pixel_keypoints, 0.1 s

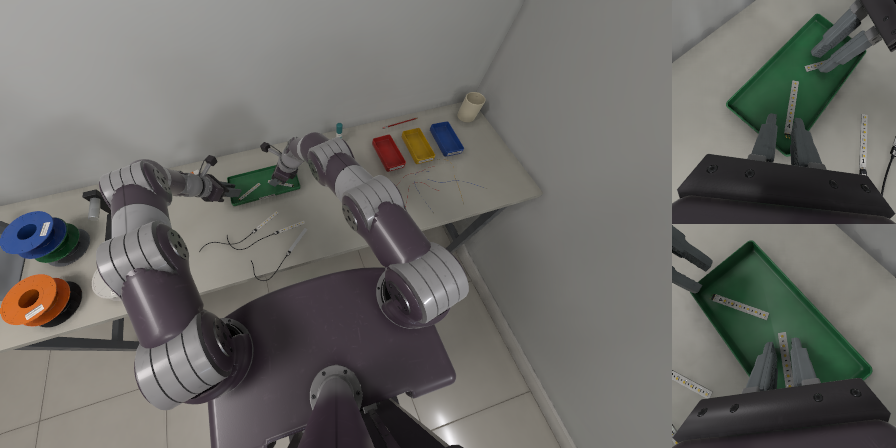R -232 -169 1001, -52 28 81, 21 -88 43, 23. L -366 -121 947, 39 -3 92, 75 60 -29, 23. Camera 850, 0 -44 -90

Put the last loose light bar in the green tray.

R450411498 L370443499
